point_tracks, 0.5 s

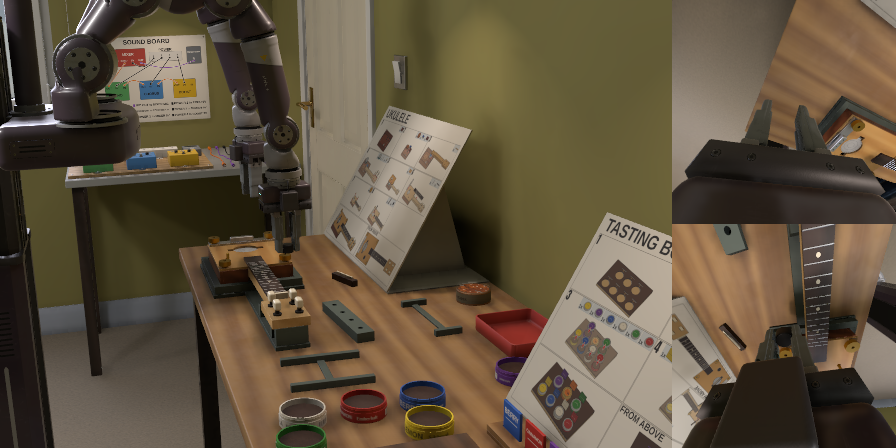R -96 41 1689, 4 97 24, -96 10 -27, 23. L -203 -81 2063, 3 97 24, 51 19 -84, 34. Base. Camera 549, -3 -97 -24
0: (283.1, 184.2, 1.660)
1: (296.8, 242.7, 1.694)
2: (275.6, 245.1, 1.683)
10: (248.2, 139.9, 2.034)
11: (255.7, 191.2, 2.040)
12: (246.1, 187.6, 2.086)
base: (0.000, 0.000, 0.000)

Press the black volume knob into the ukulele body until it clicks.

0: (232.4, 178.4, 1.733)
1: (239.9, 234.9, 1.768)
2: (231.0, 236.4, 1.758)
10: (248.1, 139.9, 2.034)
11: (255.7, 191.2, 2.040)
12: (246.1, 187.6, 2.086)
